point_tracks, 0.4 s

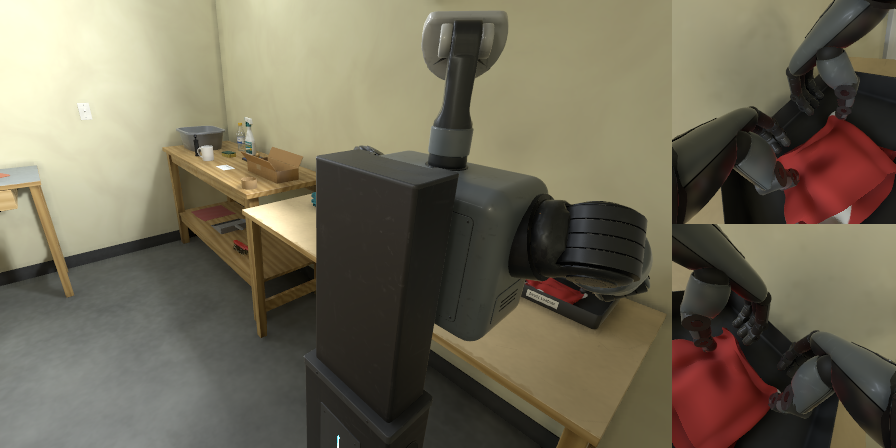R 792 195 1119, -14 89 44, 56 -29 77, 36, tips 17 20 124, 26 73 125, 6 72 124, -15 73 121. L 716 166 1181, 1 96 28, -91 12 -40, 36, tips 17 -21 124, 26 -73 124, 6 -73 125, -15 -73 121. Base. Camera 1448, 2 -92 -40
0: (600.8, 252.2, 1.066)
1: (583.0, 288.0, 1.097)
2: (583.3, 280.6, 1.140)
3: (0.017, 0.020, 0.124)
4: (0.026, 0.073, 0.125)
5: (0.006, 0.072, 0.124)
6: (-0.015, 0.073, 0.121)
10: (553.4, 238.4, 1.148)
11: (541.9, 273.7, 1.170)
12: (552.9, 270.7, 1.193)
13: (0.017, -0.021, 0.124)
14: (0.026, -0.073, 0.124)
15: (0.006, -0.073, 0.125)
16: (-0.015, -0.073, 0.121)
base: (0.000, 0.000, 0.000)

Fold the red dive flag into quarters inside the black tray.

0: (601.1, 251.4, 1.067)
1: (583.4, 287.2, 1.098)
2: (583.6, 279.9, 1.141)
3: (0.017, 0.021, 0.124)
6: (-0.015, 0.072, 0.121)
10: (552.5, 238.2, 1.151)
11: (540.7, 273.2, 1.174)
12: (551.6, 270.3, 1.196)
13: (0.017, -0.020, 0.124)
15: (0.006, -0.074, 0.124)
16: (-0.015, -0.073, 0.122)
